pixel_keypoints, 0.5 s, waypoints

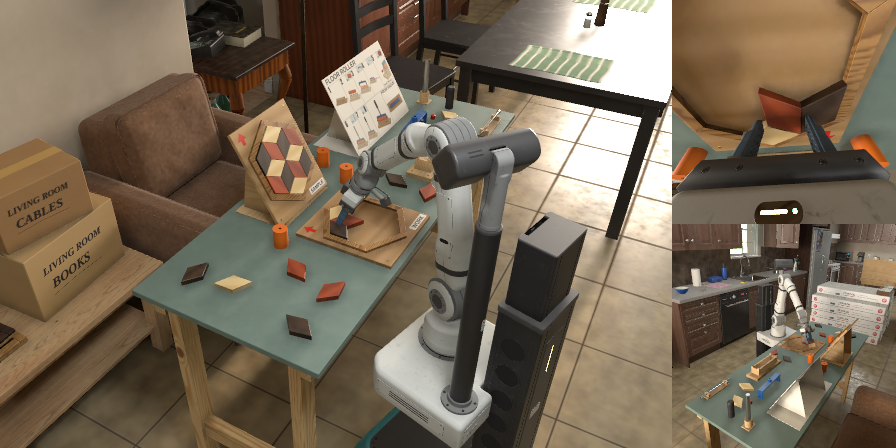R 30 -26 1938, -32 63 71, -50 52 -69, 60. Base. Camera 1179, 0 -80 -60

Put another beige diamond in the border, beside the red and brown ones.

R523440495515470497501492493
